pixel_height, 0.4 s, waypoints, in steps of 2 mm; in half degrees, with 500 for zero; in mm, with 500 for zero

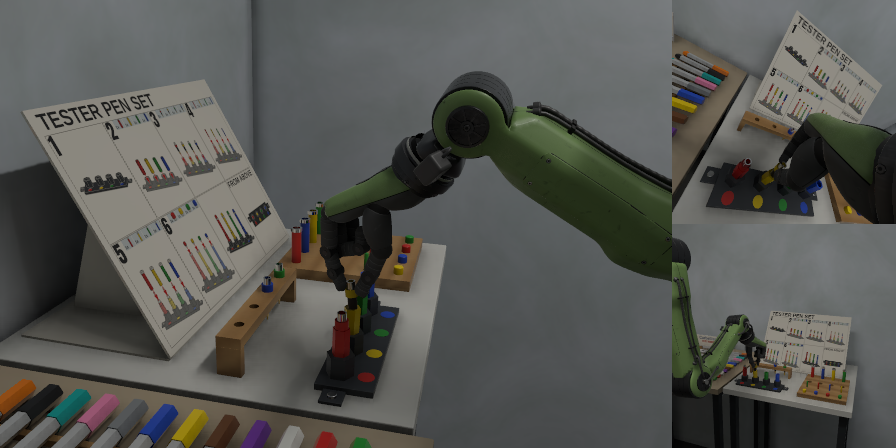R 25 266 606, -3 100 2, -85 -4 52, 2, tips 15 36 124, 16 60 125, 7 45 63, -10 43 56. Camera 1208, 1 31 95, 100 -3 0

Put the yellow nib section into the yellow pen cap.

R351294464501499501498t501507498i501491497m500500500r500500500
